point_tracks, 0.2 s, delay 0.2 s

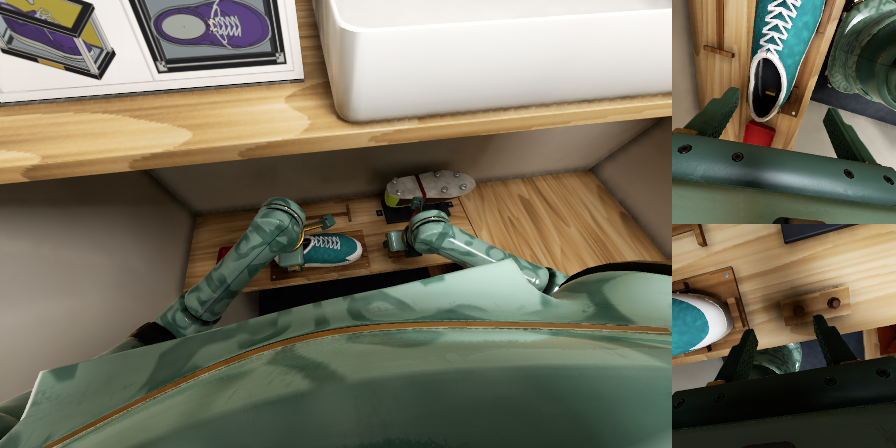R 182 56 655, -4 18 98, 99 -12 7, 64. L -99 61 568, -2 28 96, 14 95 -28, 97. Base. Camera 716, 0 -47 -88
0: (413.1, 237.0, 0.537)
1: (383.3, 243.9, 0.652)
2: (411.1, 240.2, 0.658)
10: (287.4, 236.5, 0.453)
11: (298.0, 270.3, 0.552)
12: (294.0, 225.2, 0.584)
base: (0.000, 0.000, 0.000)

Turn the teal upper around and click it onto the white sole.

done
